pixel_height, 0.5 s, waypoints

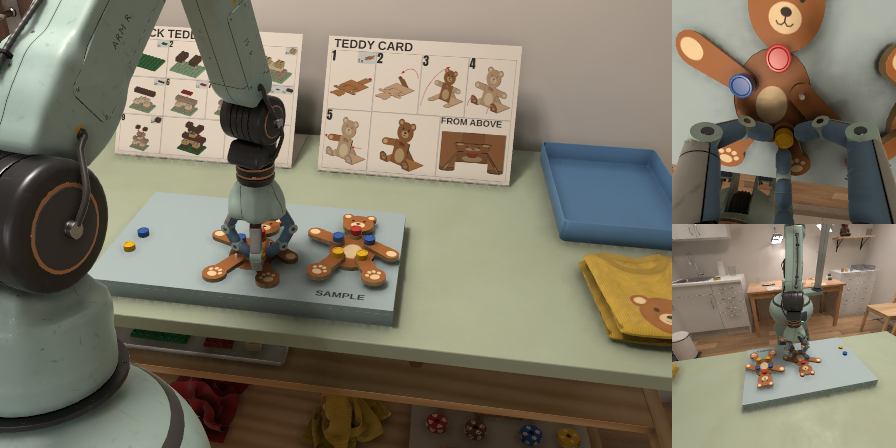R -119 614 916, -1 100 0, 88 1 -47, 26, tips 0 -22 132, 18 10 132, -19 10 132. Base. Camera 657, 1 51 86, 100 -1 0

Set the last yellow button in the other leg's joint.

R235246063500499500501t500499501i501501501m500500501 B500500500
